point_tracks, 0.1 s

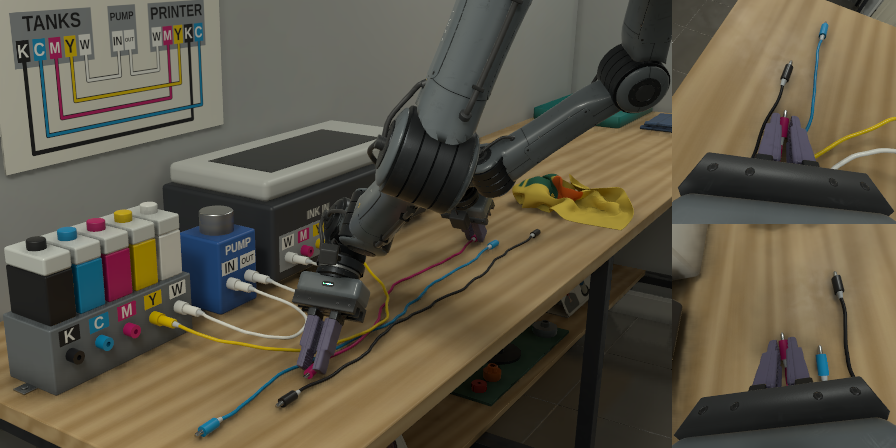R 282 17 1773, 33 56 76, 86 16 -48, 13. L -32 192 1220, -27 91 -32, -91 -12 40, 14. Base. Camera 570, 0 -95 -30
0: (462.1, 196.8, 1.681)
1: (467.3, 230.3, 1.781)
2: (482.8, 233.0, 1.765)
10: (335.2, 280.9, 1.259)
11: (301.3, 359.0, 1.227)
12: (323.0, 363.5, 1.214)
base: (0.000, 0.000, 0.000)

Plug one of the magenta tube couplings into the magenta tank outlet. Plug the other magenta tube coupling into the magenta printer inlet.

0: (462.0, 196.6, 1.681)
1: (470.2, 230.7, 1.777)
2: (479.6, 232.3, 1.767)
10: (335.3, 280.8, 1.259)
11: (305.6, 359.8, 1.224)
12: (318.6, 362.5, 1.216)
